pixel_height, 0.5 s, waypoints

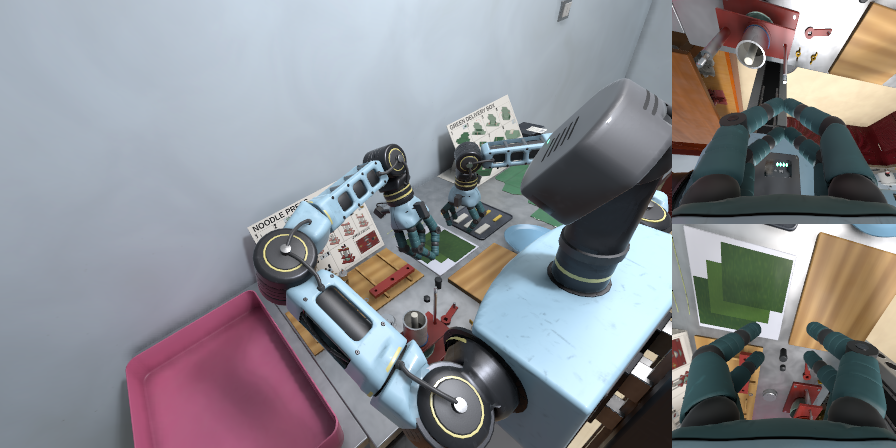R 280 656 775, 0 100 0, 74 0 -68, 46, tips 18 -31 131, 19 31 131, -19 31 131, -19 -31 131. L 112 510 516, 30 90 -30, 69 1 73, 0, tips 18 6 131, 19 -7 132, -19 -6 131, -19 7 131. Base. Camera 832, -11 61 79, 98 17 0

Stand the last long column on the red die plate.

R461221176500500500501t500500499i500500500m500500500r500500500 L427257307500503499500t500497498i500505497m500504498r500496498 B500500500
